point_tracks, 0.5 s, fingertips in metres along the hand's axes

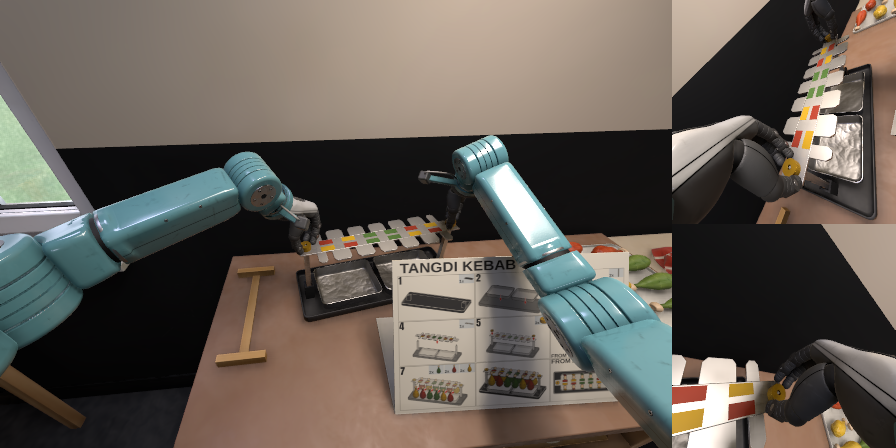R 285 -11 663, 0 81 59, 46 -52 72, 27, tips 15 26 124, 24 67 125, 7 68 125. L -68 43 589, -1 81 58, -43 53 -74, 25, tips 15 -27 124, 24 -67 125, 6 -67 125. Base. Head -6 36. Camera 563, 0 -81 -59
0: (463.8, 173.8, 0.593)
1: (448.8, 223.3, 0.646)
2: (451.8, 213.7, 0.680)
3 thumb: (0.015, 0.026, 0.124)
4 index: (0.024, 0.067, 0.125)
5 middle: (0.007, 0.068, 0.125)
10: (300.1, 195.1, 0.519)
11: (298.4, 249.0, 0.572)
12: (309.0, 237.0, 0.606)
13 thumb: (0.015, -0.027, 0.124)
14 index: (0.024, -0.067, 0.125)
15 middle: (0.006, -0.067, 0.125)
base: (0.000, 0.000, 0.000)
head: (-0.101, 0.635)

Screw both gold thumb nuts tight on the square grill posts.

0: (463.5, 173.7, 0.593)
1: (456.8, 222.0, 0.650)
2: (444.0, 214.8, 0.676)
3 thumb: (0.015, 0.031, 0.124)
4 index: (0.024, 0.062, 0.125)
5 middle: (0.007, 0.064, 0.125)
10: (299.4, 194.6, 0.518)
11: (308.3, 246.7, 0.577)
12: (299.6, 237.7, 0.601)
13 thumb: (0.015, -0.030, 0.124)
14 index: (0.024, -0.062, 0.125)
15 middle: (0.006, -0.063, 0.125)
